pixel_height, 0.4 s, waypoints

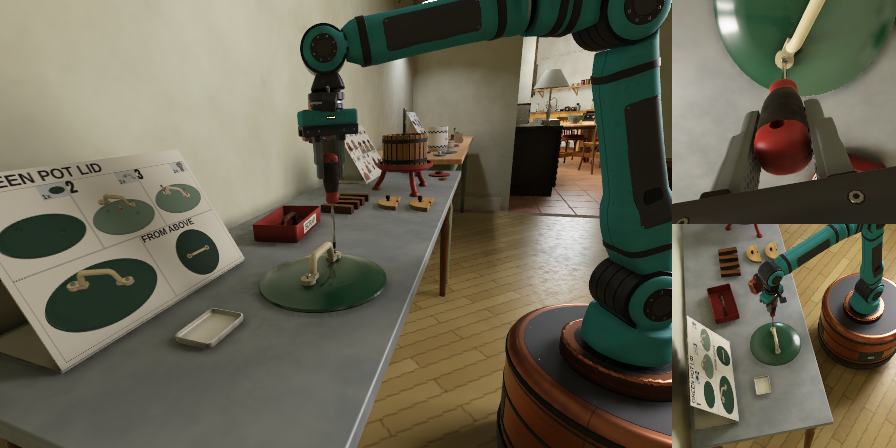R -17 107 735, 0 100 1, -95 0 -31, 31. Camera 319, -1 28 96, 100 5 0

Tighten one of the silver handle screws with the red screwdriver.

R330171212500393500490
